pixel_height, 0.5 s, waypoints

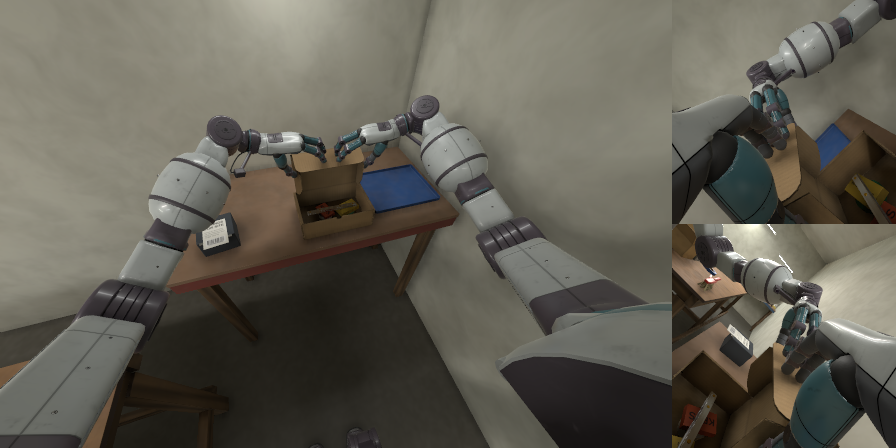R 59 433 678, -54 84 12, -82 -48 -31, 90, tips 23 2 153, 30 113 155, 4 113 155. L -94 426 637, 41 84 37, -87 48 -13, 92, tips 23 -1 153, 30 -113 155, 6 -113 154. Base. Camera 664, 0 75 67, 100 0 0

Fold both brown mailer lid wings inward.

R351159233499500503496t500504500i501499500m501501500 L308164239501500497494t500494501i500500500m500500500 B500500500
